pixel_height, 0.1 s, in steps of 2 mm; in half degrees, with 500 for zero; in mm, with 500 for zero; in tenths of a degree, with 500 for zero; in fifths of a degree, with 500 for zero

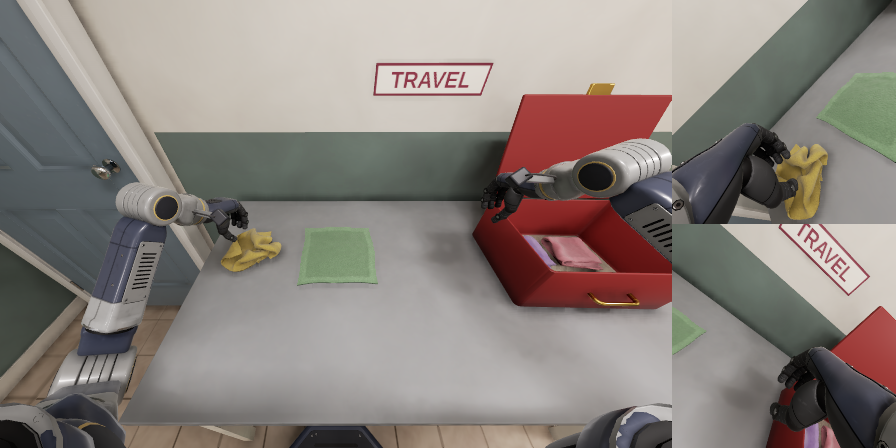R 379 343 426, 0 99 14, 0 -14 99, 30, tips 14 25 125, 21 69 125, 4 69 125, -12 70 122, -28 72 109. L -268 423 439, 3 99 13, -26 13 -96, 30, tips 15 -25 124, 21 -69 126, 4 -69 125, -12 -70 122, -27 -72 109. Base. Head 0 42. Camera 1405, 0 67 74, 100 0 0

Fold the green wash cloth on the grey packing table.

R486210530500499500501t500500500i500500500m500500500r500500500l500500500 L239229490500500500499t500500500i500500500m500500500r500500500l500500500 B500500500 E500500
